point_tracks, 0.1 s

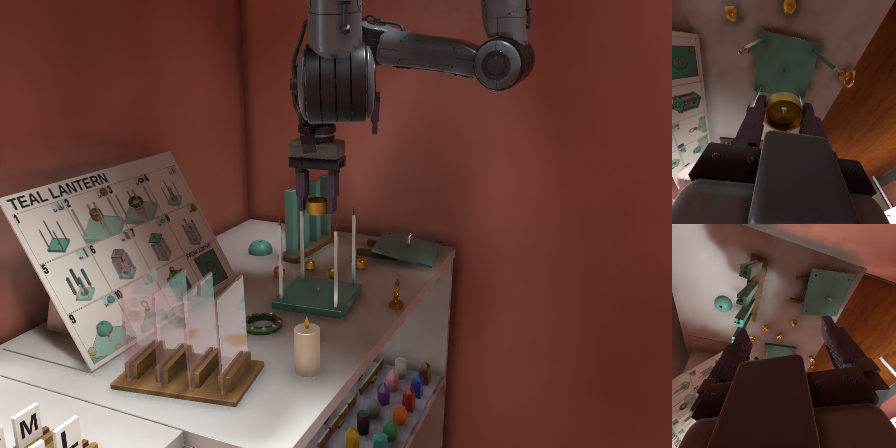R 36 -219 1489, 0 95 30, 100 -1 3, 94. L -34 -36 1222, 0 95 30, 95 10 -31, 46. Base. Camera 522, 0 -96 -30
0: (351.2, 73.8, 1.454)
1: (325.8, 127.4, 1.487)
2: (375.4, 127.3, 1.491)
10: (316.2, 140.5, 1.186)
11: (333.3, 205.3, 1.212)
12: (300.4, 202.3, 1.232)
base: (0.000, 0.000, 0.000)

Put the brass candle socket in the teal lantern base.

0: (351.3, 73.8, 1.454)
1: (325.8, 127.4, 1.487)
2: (375.5, 127.3, 1.491)
10: (315.9, 161.5, 1.198)
11: (330.3, 225.0, 1.225)
12: (302.6, 222.2, 1.242)
